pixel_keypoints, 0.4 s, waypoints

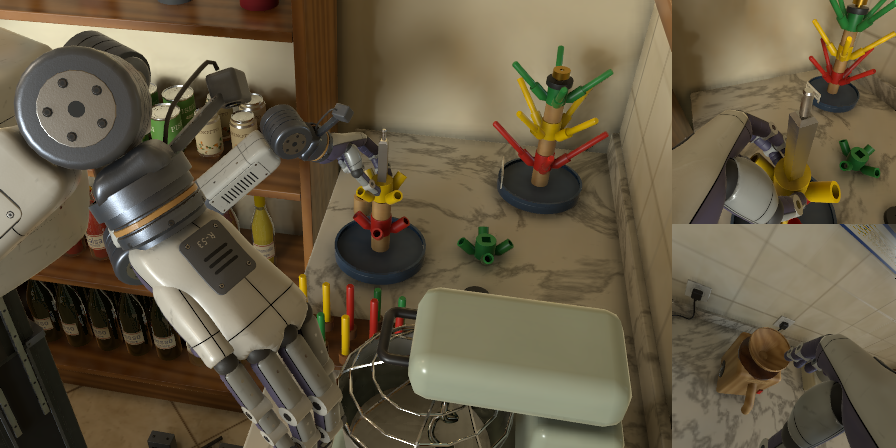R -52 111 521, 1 78 63, 82 36 -45, 96, tips 15 -12 123, 21 106 124, 4 106 125, -13 107 122, -28 104 102. L 79 -81 1348, 61 72 33, -32 60 -73, 35, tips 15 -20 124, 24 -70 126, 7 -70 125, -10 -43 56, -22 -42 51. Base. Camera 969, -1 -78 -63

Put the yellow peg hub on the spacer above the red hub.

R410542500 L481315513516404510526371521t500508500i500488500m500489500r500502506l500501503 B500500500
